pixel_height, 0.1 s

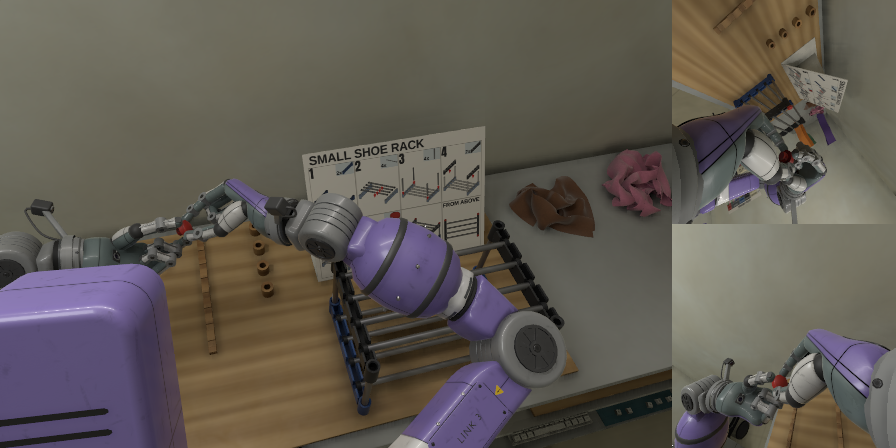R -194 566 454, -88 42 -23, -26 0 97, 8, tips 15 30 124, 16 62 126, 6 44 68, -10 40 60. L -209 573 451, 87 -43 23, -41 -90 -11, 9, tips 15 -30 124, 15 -64 125, 7 -45 63, -10 -43 56. Base. Camera 982, 2 77 63, 100 -3 0

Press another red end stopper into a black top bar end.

R190224415500500500492t502514496i502484494m500500498r500501498 L181229409500500500491t500497499i500503499r500500500 B500500500
